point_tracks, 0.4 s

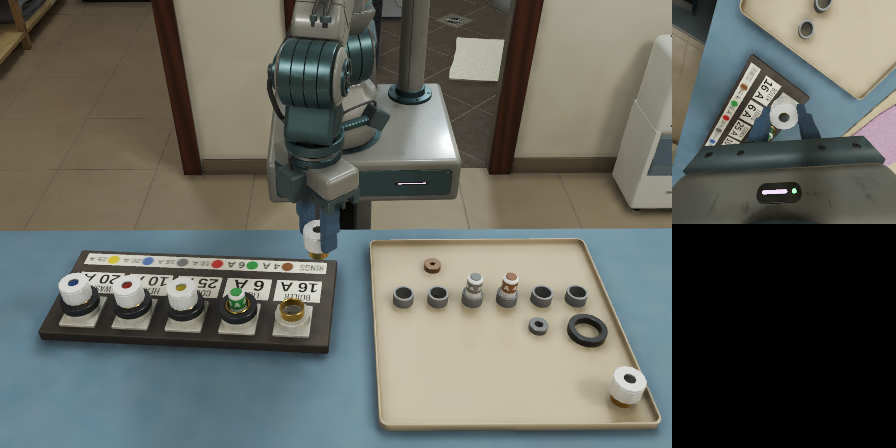R -23 12 855, 1 77 64, 61 50 -62, 36. Base. Camera 710, -1 -77 -64
0: (314.1, 154.0, 0.778)
1: (304.5, 221.5, 0.872)
2: (330.1, 243.4, 0.837)
base: (0.000, 0.000, 0.000)

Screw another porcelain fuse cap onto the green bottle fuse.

0: (232.9, 168.3, 0.768)
1: (237.8, 242.8, 0.849)
2: (247.8, 250.4, 0.838)
